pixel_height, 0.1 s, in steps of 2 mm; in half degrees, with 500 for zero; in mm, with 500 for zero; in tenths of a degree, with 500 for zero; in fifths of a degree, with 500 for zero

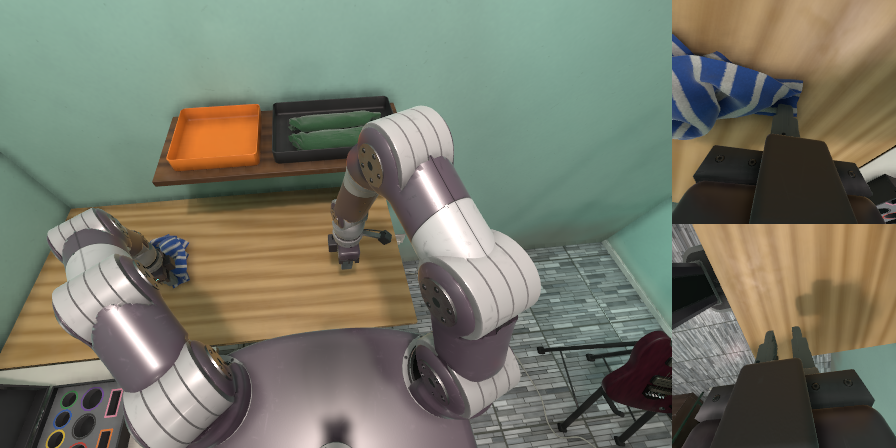R 27 711 359, 0 100 0, -9 0 100, 24. L -517 870 365, 0 100 0, 43 0 -90, 0. Base. Head -6 56. Camera 1644, 0 83 56, 100 0 0

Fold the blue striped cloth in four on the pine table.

R345259467 L169279391500492500516 B500500500 E501500
